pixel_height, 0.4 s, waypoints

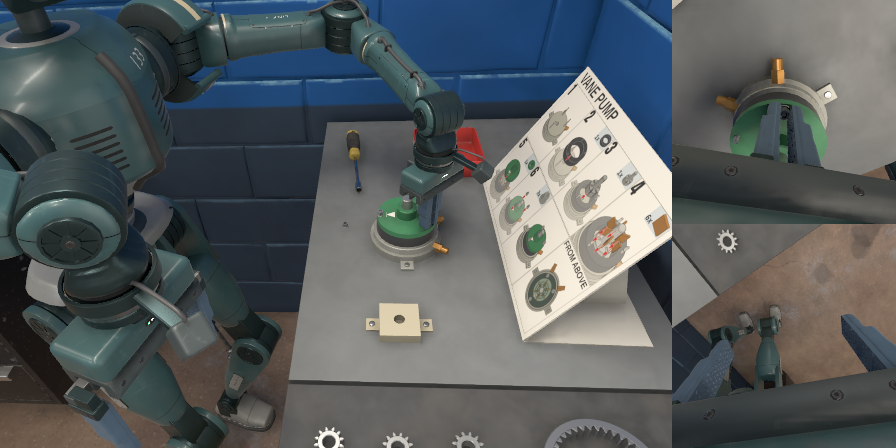R -180 391 235, 0 100 0, -37 0 -93, 110. L 136 558 643, 0 100 -1, -76 -1 -65, 9. Base. Camera 636, -4 66 75, 100 6 0

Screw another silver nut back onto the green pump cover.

R168379245 L427217079500500500515 B500500500
